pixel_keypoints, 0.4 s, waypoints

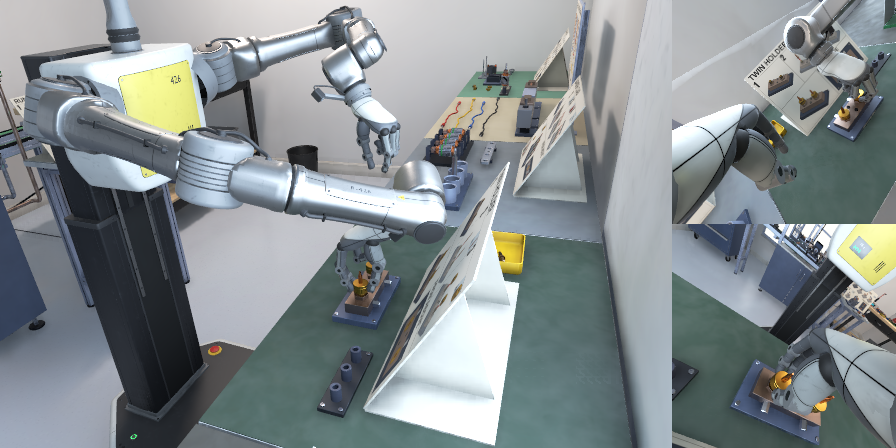R 49 115 944, 7 90 43, -89 -14 44, 21, tips 16 32 134, 27 70 135, 7 70 135, -11 47 60. L 94 -134 1108, 7 89 44, -72 -26 64, 11, tips 15 -32 134, 16 -70 136, 7 -47 80, -11 -43 71. Base. Camera 589, -7 -89 -44

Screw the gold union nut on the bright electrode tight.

R520506497525594495523584501t500519494i498490497m500492497r500500500 L539332499536409498545412502t500500500i500500500m500500500r500500500 B500500500
